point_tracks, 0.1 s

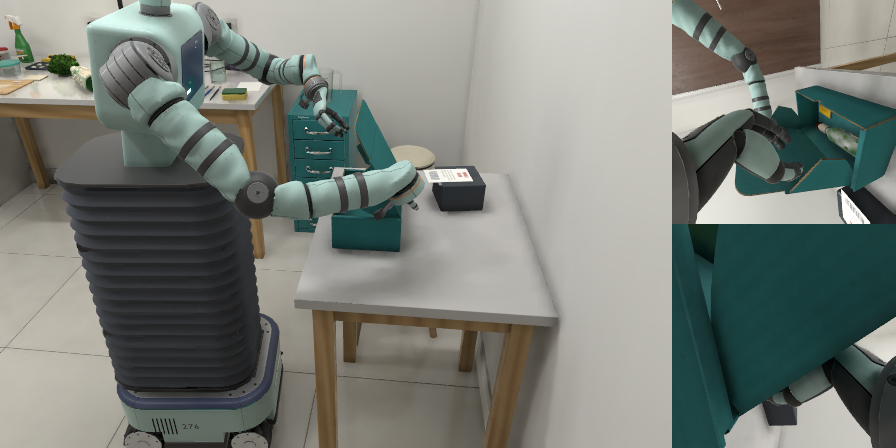R 178 -58 1257, 47 50 73, -25 -71 65, 32, tips 12 17 105, 18 62 105, 3 61 105. L 18 -238 1340, 77 63 11, 28 -48 83, 30, tips 13 -18 104, 18 -60 105, 4 -61 105. Base. Camera 1420, -1 -86 -51
0: (390.4, 169.5, 1.170)
1: (414.3, 206.2, 1.240)
2: (406.6, 191.1, 1.274)
3: (0.012, 0.017, 0.105)
4: (0.018, 0.062, 0.105)
5: (0.003, 0.061, 0.105)
10: (305.1, 97.0, 1.327)
11: (344.7, 125.2, 1.361)
12: (339.4, 131.7, 1.320)
13: (0.013, -0.018, 0.104)
14: (0.018, -0.060, 0.105)
15: (0.004, -0.061, 0.105)
base: (0.000, 0.000, 0.000)

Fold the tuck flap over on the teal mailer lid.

0: (390.2, 169.4, 1.170)
1: (414.2, 206.2, 1.240)
2: (406.5, 191.1, 1.274)
4: (0.018, 0.061, 0.105)
5: (0.004, 0.061, 0.105)
10: (302.6, 95.5, 1.334)
11: (344.0, 121.8, 1.356)
12: (336.4, 129.5, 1.319)
14: (0.018, -0.060, 0.106)
15: (0.003, -0.061, 0.105)
